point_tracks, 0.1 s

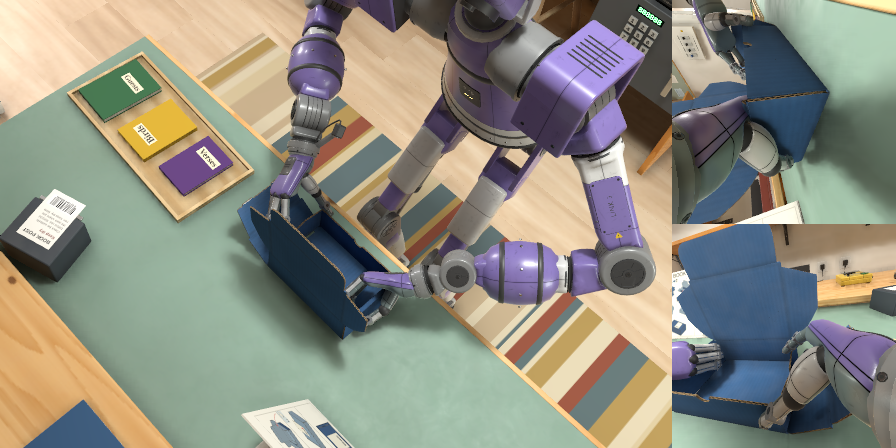R -59 1 1573, 31 89 32, -75 44 -49, 96, tips 16 -11 123, 21 96 126, 12 109 123, -12 92 121. L 37 183 1516, -57 81 14, 77 59 -24, 12, tips 13 -33 124, 20 -61 123, 4 -60 125, -13 -59 122. Base. Camera 2167, 7 -49 -87
0: (285.3, 168.4, 1.534)
1: (327.3, 210.8, 1.601)
2: (282.5, 236.4, 1.545)
3: (0.016, -0.011, 0.123)
4: (0.021, 0.096, 0.126)
5: (0.012, 0.109, 0.123)
6: (-0.012, 0.092, 0.121)
10: (390.8, 268.2, 1.499)
11: (361.0, 323.2, 1.512)
12: (347.9, 312.8, 1.519)
13: (0.013, -0.033, 0.124)
14: (0.020, -0.061, 0.123)
15: (0.004, -0.060, 0.125)
16: (-0.013, -0.059, 0.122)
base: (0.000, 0.000, 0.000)

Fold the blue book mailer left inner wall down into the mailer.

0: (284.3, 171.7, 1.541)
1: (325.3, 213.5, 1.606)
2: (285.2, 237.6, 1.559)
3: (0.015, -0.010, 0.124)
5: (0.004, 0.097, 0.125)
10: (392.6, 268.9, 1.495)
11: (361.2, 323.7, 1.506)
12: (345.5, 310.3, 1.513)
13: (0.013, -0.028, 0.124)
14: (0.020, -0.067, 0.124)
15: (0.004, -0.066, 0.125)
16: (-0.013, -0.065, 0.121)
